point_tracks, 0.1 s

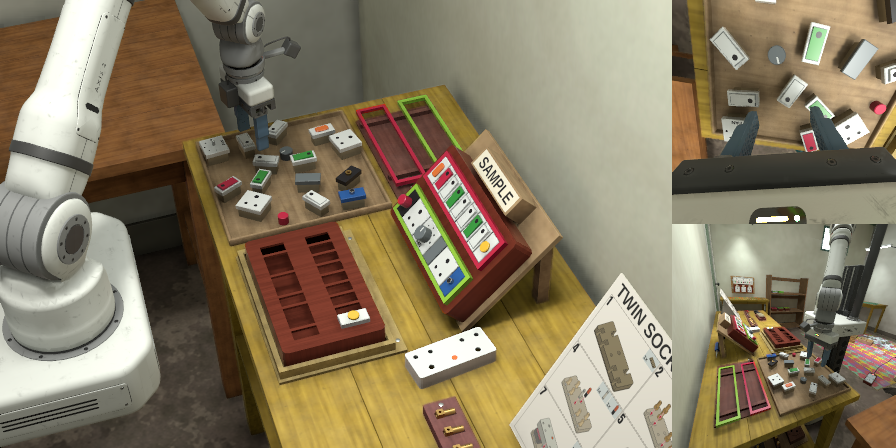R -144 -158 1941, 5 76 65, 52 53 -67, 59. Base. Camera 1225, -6 -76 -65
0: (244.4, 73.6, 1.864)
1: (241.2, 121.3, 1.968)
2: (262.7, 143.2, 1.915)
base: (0.000, 0.000, 0.000)

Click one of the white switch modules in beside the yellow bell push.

0: (236.4, 67.2, 1.910)
1: (236.9, 112.7, 2.016)
2: (251.7, 136.1, 1.960)
